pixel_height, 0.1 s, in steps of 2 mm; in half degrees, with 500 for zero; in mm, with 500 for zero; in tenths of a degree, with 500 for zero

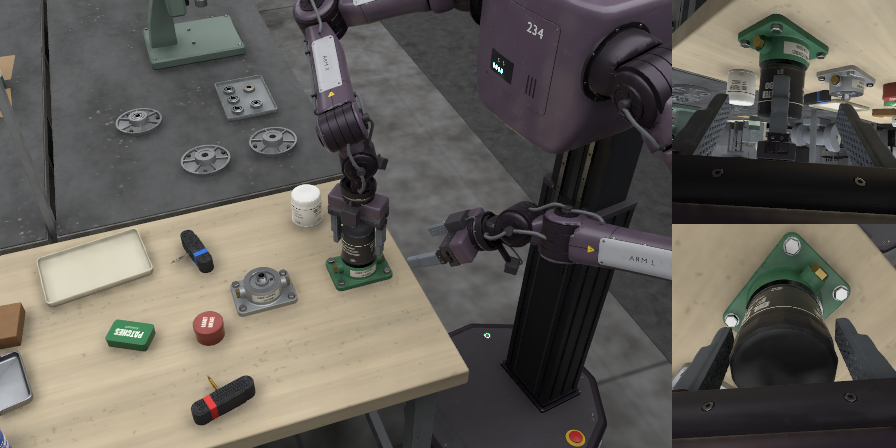R 17 977 1053, -1 100 0, 90 1 -44, 82. L 143 927 984, -71 59 39, -48 0 -88, 88. Base. Camera 1859, -2 66 75, 100 3 0

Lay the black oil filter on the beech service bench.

R357241441500500500460 L424245466 B500500500
